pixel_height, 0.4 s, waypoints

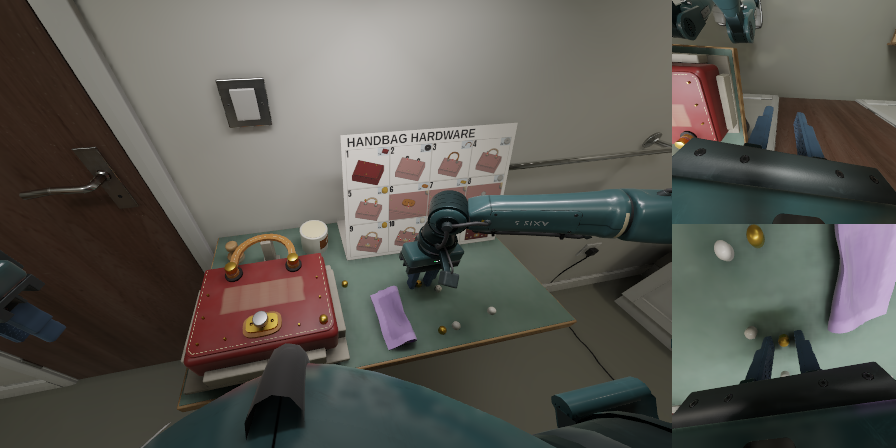R 194 469 307, 1 100 0, -98 0 -18, 29. L -393 310 129, -1 100 0, -100 -1 -1, 30. Base. Head -10 43. Camera 483, 0 68 73, 100 0 0

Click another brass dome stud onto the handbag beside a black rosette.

R419281014500500500472 L034330173 B500500500
